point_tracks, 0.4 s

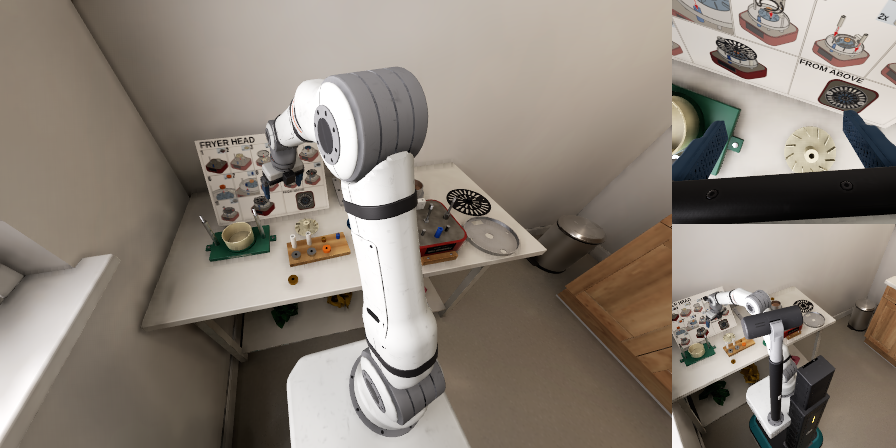R -175 -118 744, -20 45 87, 80 -44 41, 104. Base. Head -14 46. Camera 608, 0 -70 -72
0: (282.2, 162.6, 0.640)
1: (264.9, 194.5, 0.718)
2: (298.4, 180.7, 0.770)
base: (0.000, 0.000, 0.000)
head: (-0.243, 0.802)

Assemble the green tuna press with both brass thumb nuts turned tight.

0: (320.0, 160.3, 0.665)
1: (301.1, 187.1, 0.761)
2: (335.5, 179.8, 0.787)
